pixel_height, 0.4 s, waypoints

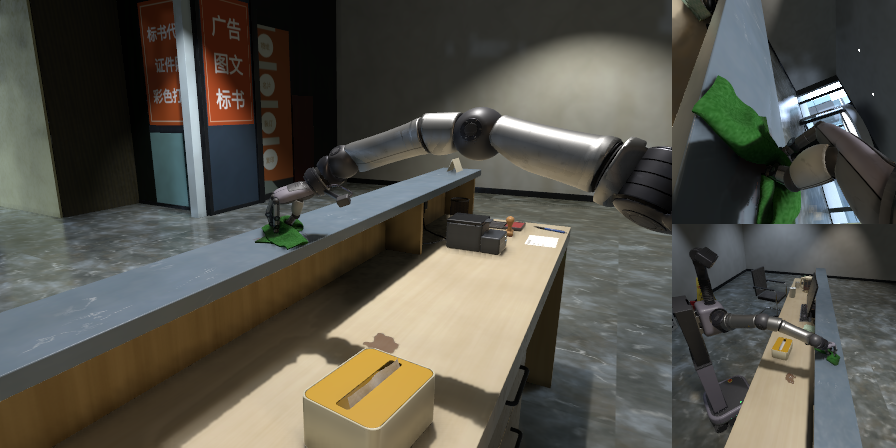R -127 243 963, -32 93 19, -92 -26 -29, 3, tips 14 28 105, 18 43 106, 1 43 106, -11 39 102. Camera 481, 0 24 97, 100 1 0

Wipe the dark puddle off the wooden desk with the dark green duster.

R265237234500500500497t503533484i497478489m503489494r500499500
